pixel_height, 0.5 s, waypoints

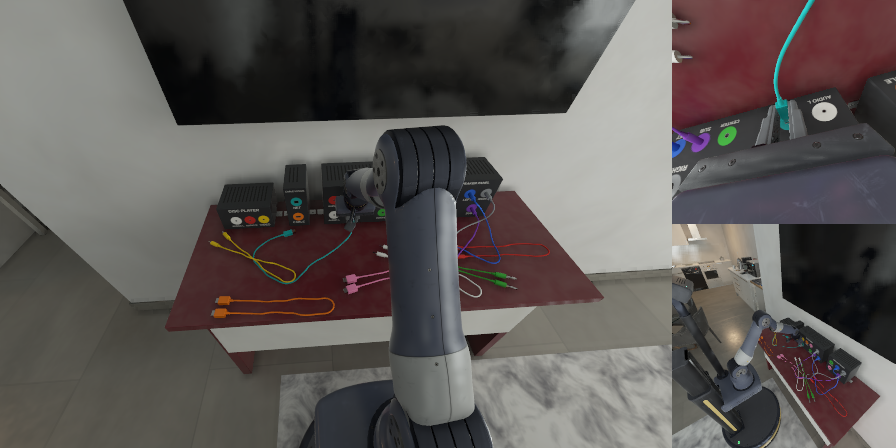R 52 621 628, -3 93 37, -100 0 -8, 15. Base. Head -6 46. Camera 676, 0 72 70, 100 0 0

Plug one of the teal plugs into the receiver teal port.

R350215054500500500485 B500500500
